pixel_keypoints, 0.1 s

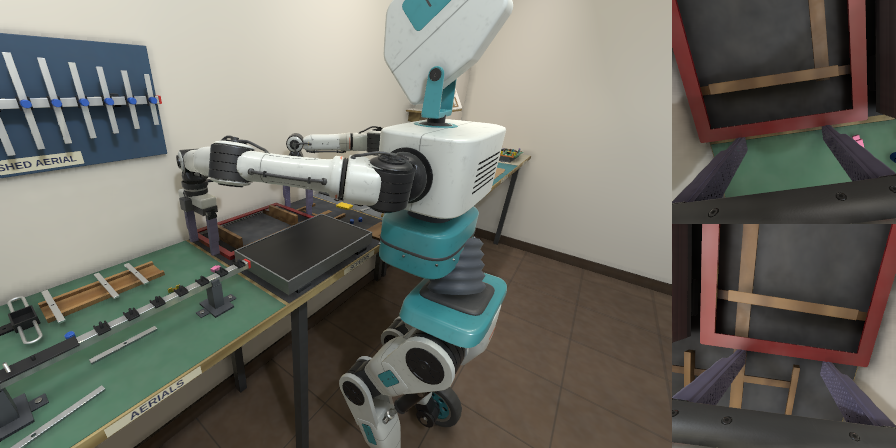R -151 -63 1248, -2 90 43, -77 -29 57, 110. L -407 61 963, -4 91 41, 77 29 -57, 110. Base. Camera 1306, 3 -91 -42

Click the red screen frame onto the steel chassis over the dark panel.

R459424486471474487450462483 L365462494382528496359507496 B500500500
